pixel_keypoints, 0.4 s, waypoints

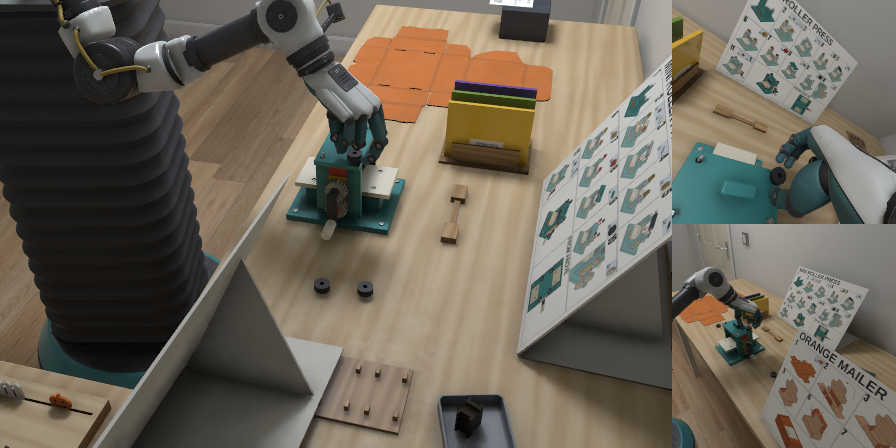R 29 -112 1097, 1 80 60, 85 31 -43, 30, tips 15 24 124, 24 69 125, 7 70 125, -10 40 65, -21 39 59. Base. Camera 720, -1 -79 -61

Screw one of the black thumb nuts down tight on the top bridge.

R518279500503391486531385514t500505500i500496500m500496500r500500501l501500500 B500500500
